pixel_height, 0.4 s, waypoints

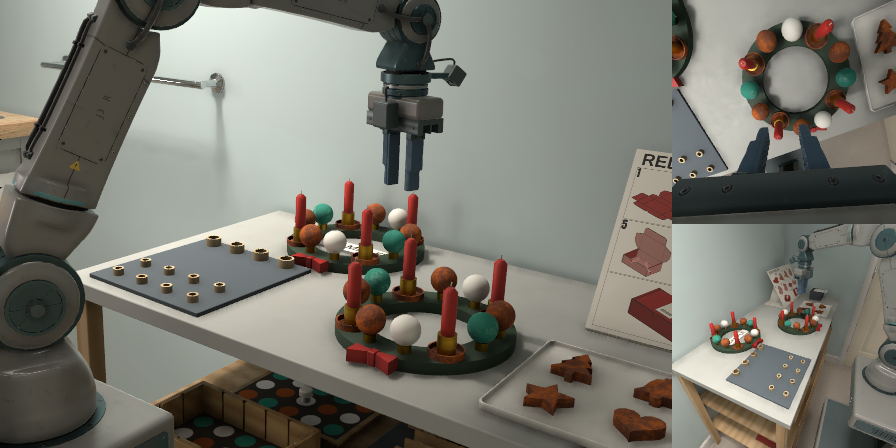R 102 254 1118, 2 100 1, 60 0 -80, 34. Base. Camera 491, 1 28 96, 100 -3 0

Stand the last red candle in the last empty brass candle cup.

R392191229500500500576
